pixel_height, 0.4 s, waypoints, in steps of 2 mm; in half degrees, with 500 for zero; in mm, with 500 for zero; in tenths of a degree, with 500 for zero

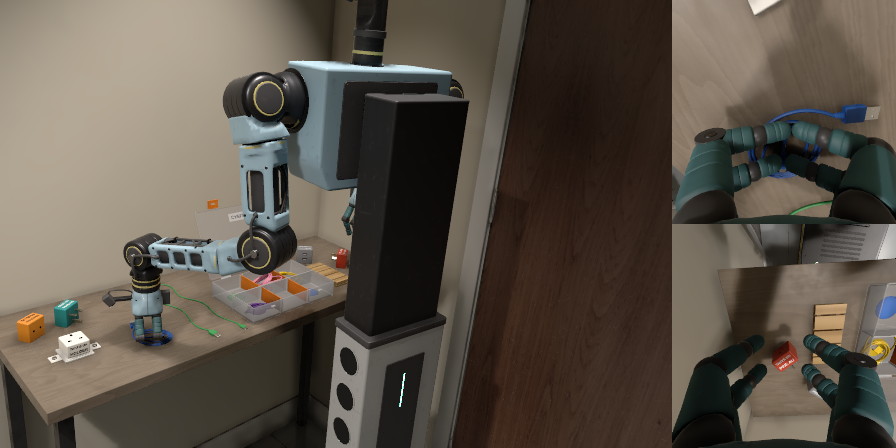R 119 568 1602, 0 100 0, -74 0 -67, 40, tips 19 -28 131, 19 28 131, -19 28 131, -19 -28 131. L -371 710 1147, 0 100 1, -33 0 94, 0, tips 19 14 107, 19 -2 107, -19 -9 107, -19 9 107. Base. Camera 1465, 3 33 95, 100 -8 0

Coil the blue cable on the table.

R360230448500500500501t500500500i500500500m500500500r500500500 L148341376499421501500t500495497i500506495m500509495r500492495 B500500500
